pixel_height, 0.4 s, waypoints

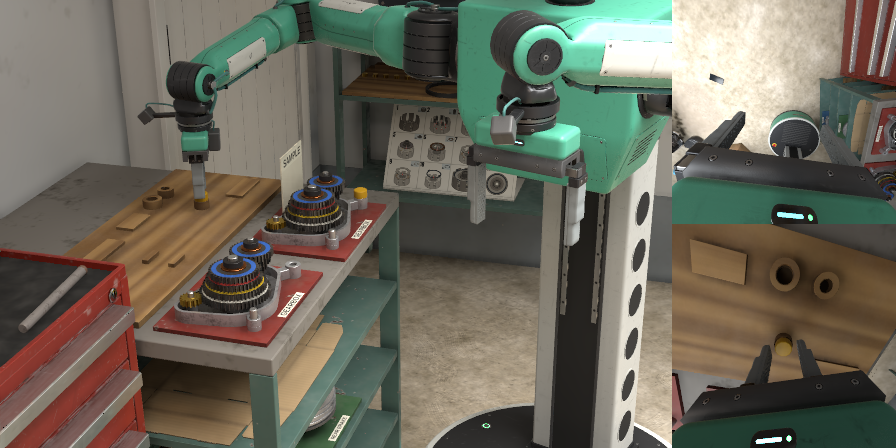R -284 784 1979, -1 100 1, -7 -1 100, 37. L 202 530 1197, 0 100 0, -81 0 58, 110. Base. Camera 836, -1 40 92, 100 3 0

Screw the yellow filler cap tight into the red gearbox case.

R200191043 L523221307500500500500 B500500500
